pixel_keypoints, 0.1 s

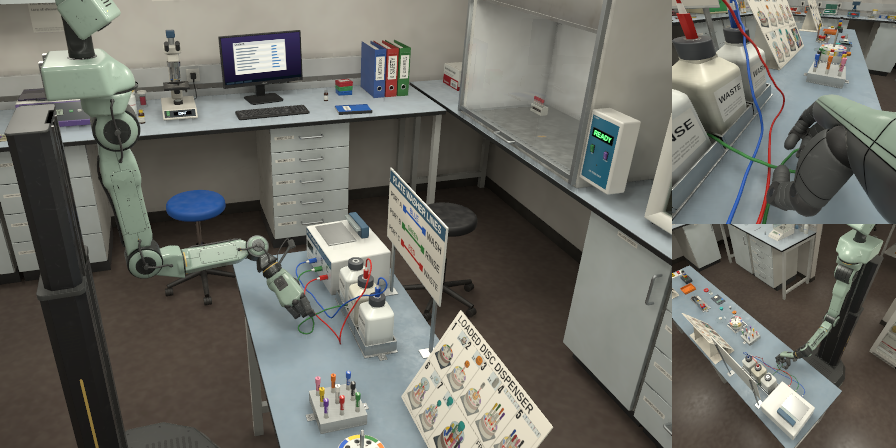R -83 274 1984, 50 67 55, 32 44 -84, 15, tips 22 32 129, 23 80 131, 8 53 89, -14 48 80. Base. Camera 1208, 1 -89 -46

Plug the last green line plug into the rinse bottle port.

R453592500472624498474631502t500500500i500499500m500500499r500500500
